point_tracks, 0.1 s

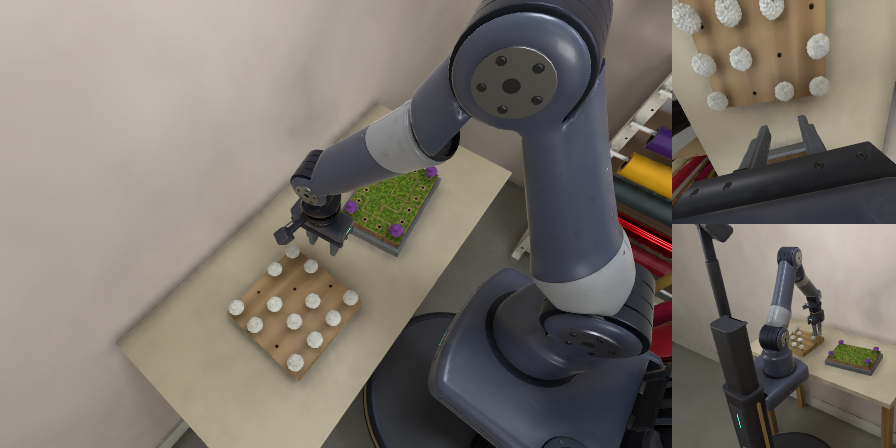R -25 42 745, 1 51 86, -85 -44 27, 41. Base. Camera 770, -1 -52 -86
0: (320.4, 212.6, 0.642)
1: (335.4, 249.8, 0.736)
2: (310.9, 236.5, 0.753)
base: (0.000, 0.000, 0.000)

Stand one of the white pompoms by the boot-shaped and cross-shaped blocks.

0: (306.4, 225.8, 0.641)
1: (322.8, 261.7, 0.735)
2: (298.6, 248.1, 0.752)
